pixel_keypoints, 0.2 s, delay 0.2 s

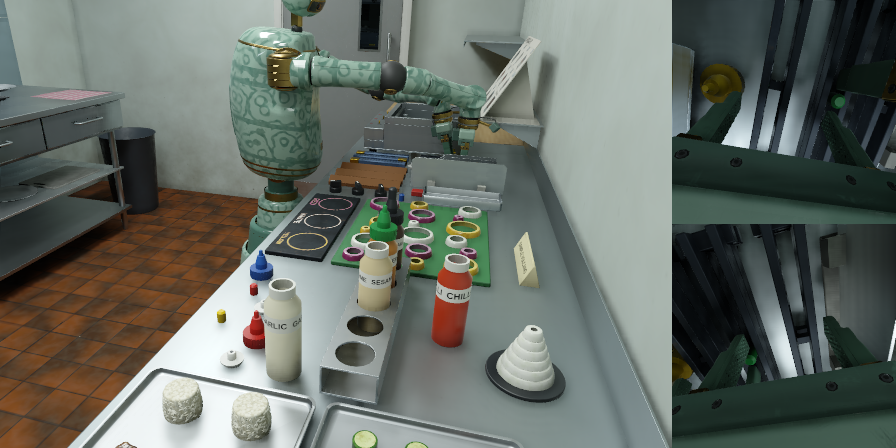R 417 -198 1638, -4 92 40, -25 38 -89, 84. L 397 -240 1738, 24 92 31, -26 37 -89, 90. Base. Camera 1387, 2 -92 -39

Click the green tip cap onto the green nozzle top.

R631345497626397486625404508 L597333497601389500603380495 B500500500
